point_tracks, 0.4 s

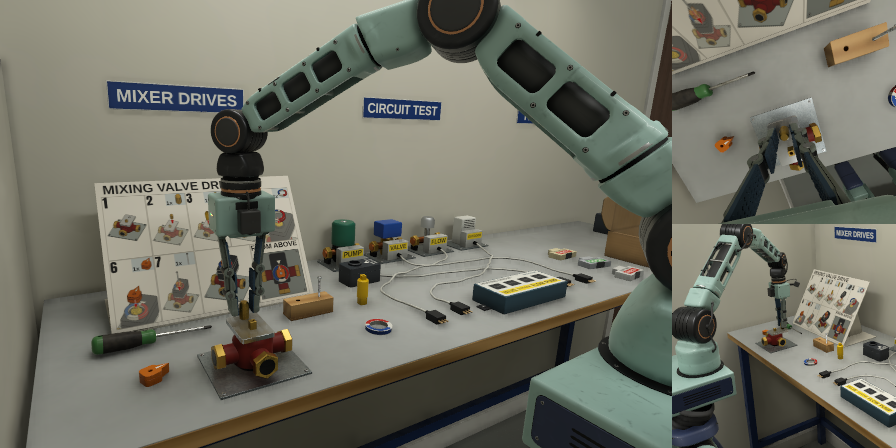R -156 129 750, -3 97 23, 89 -8 46, 23. Base. Camera 401, 3 -97 -23
0: (241.2, 230.7, 0.723)
1: (230.2, 301.4, 0.741)
2: (254.9, 297.3, 0.760)
base: (0.000, 0.000, 0.000)

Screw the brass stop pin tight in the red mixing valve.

0: (241.4, 231.1, 0.723)
1: (232.0, 303.1, 0.736)
2: (253.4, 296.4, 0.766)
